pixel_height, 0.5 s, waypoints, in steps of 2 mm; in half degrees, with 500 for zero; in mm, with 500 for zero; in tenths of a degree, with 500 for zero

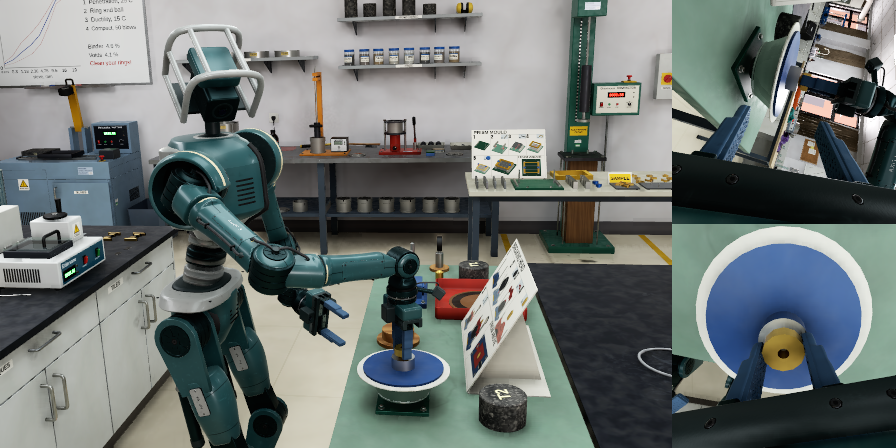R 130 670 1435, 0 100 0, 33 0 -94, 38. L -7 679 1585, 65 20 -74, 13 -98 -15, 70. Base. Camera 1564, -1 25 97, 100 3 0

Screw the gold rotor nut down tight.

R403349447500625500462 L341328442500500500500 B500500500
